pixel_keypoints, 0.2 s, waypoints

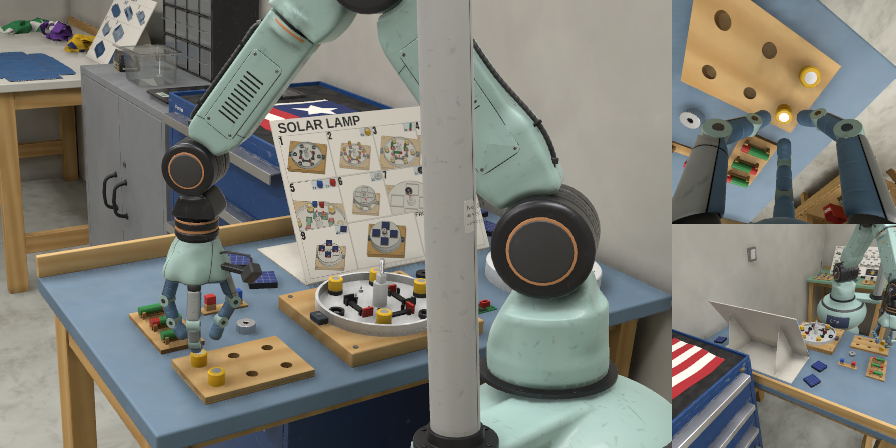R -195 156 1301, -4 94 34, -85 14 -51, 35, tips 0 -26 147, 22 13 147, -22 13 147. Base. Camera 655, 4 -94 -34

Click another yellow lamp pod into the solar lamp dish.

R361551501382663502343676500t500500500i500500500m500500500 B500500500
